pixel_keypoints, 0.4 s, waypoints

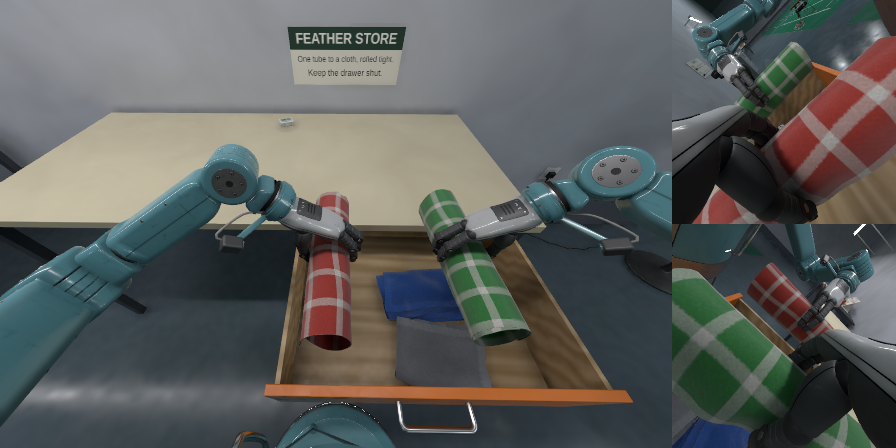R 239 61 432, -15 65 74, -99 -10 -11, 70, tips 15 0 124, 21 85 125, 4 85 126. L -12 61 432, 14 65 74, -99 8 11, 69, tips 15 -5 124, 21 -89 125, 4 -90 125. Base. Head 0 49. Camera 1268, 0 -66 -75

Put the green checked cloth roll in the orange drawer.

R666482500639548498604543502t500516500i500490499m500494499 L481481499475548498512543502t501484500i500509500m500506499 B500496500 E502499
